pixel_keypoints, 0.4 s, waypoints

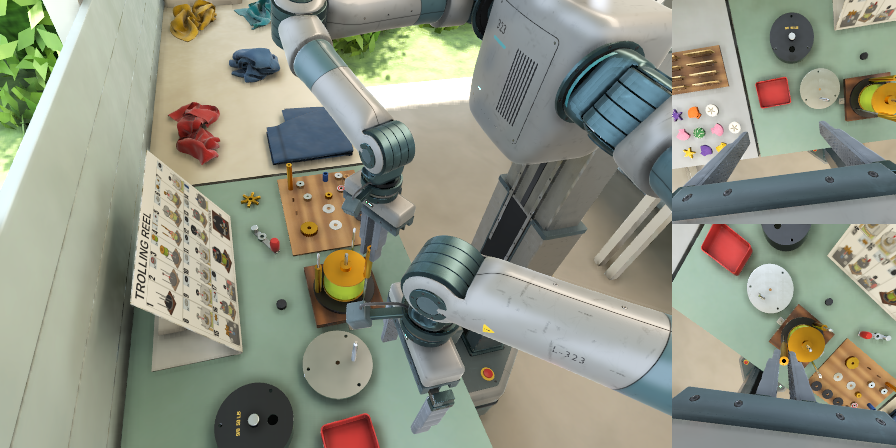R 70 54 834, -3 67 75, -69 -56 47, 15. L 102 229 617, -4 67 74, -23 -73 64, 128. Base. Camera 874, 3 -67 -74

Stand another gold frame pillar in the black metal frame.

R536517572534575569527566560 L581672500 B500500500
